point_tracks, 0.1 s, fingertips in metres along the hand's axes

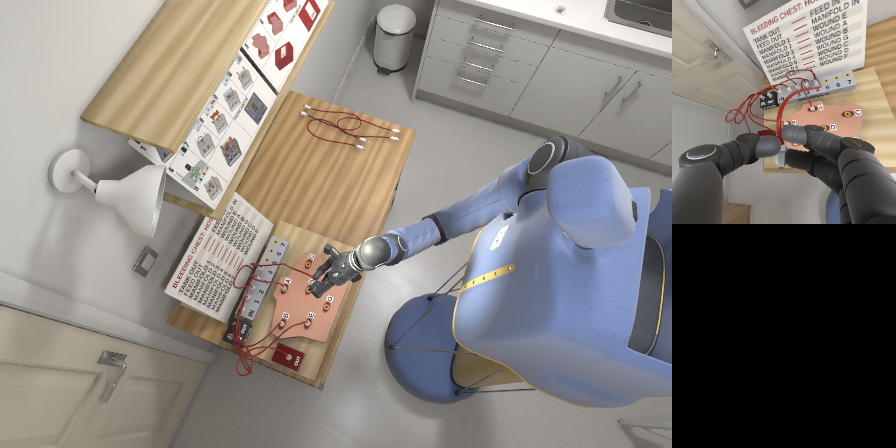R -55 172 1288, -60 39 70, 44 -58 69, 1, tips 0 -15 159, 15 5 162, -15 12 160. Base. Camera 2438, 0 -38 -93
0: (341.0, 268.4, 1.204)
1: (314.8, 283.5, 1.281)
2: (318.2, 278.7, 1.296)
3 thumb: (0.000, -0.015, 0.159)
4 index: (0.015, 0.005, 0.162)
5 middle: (-0.015, 0.012, 0.160)
base: (0.000, 0.000, 0.000)

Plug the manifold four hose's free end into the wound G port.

0: (343.9, 285.7, 1.205)
1: (315.8, 303.4, 1.270)
2: (318.3, 298.9, 1.286)
3 thumb: (0.000, -0.002, 0.151)
4 index: (0.015, -0.005, 0.154)
5 middle: (-0.015, 0.001, 0.154)
